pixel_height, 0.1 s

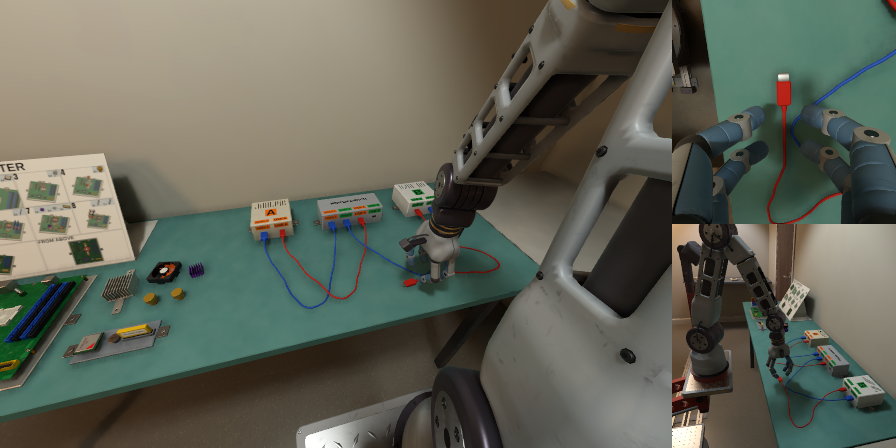R 218 450 365, 1 99 11, -32 -10 94, 30, tips 19 -23 147, 18 23 147, -18 23 147, -18 -23 147. Base. Head -13 40. Camera 514, 0 64 77, 100 0 0

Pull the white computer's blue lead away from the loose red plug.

R426266064501500499496t500503500i500496500m500496500r500503500 B500500500 E501499
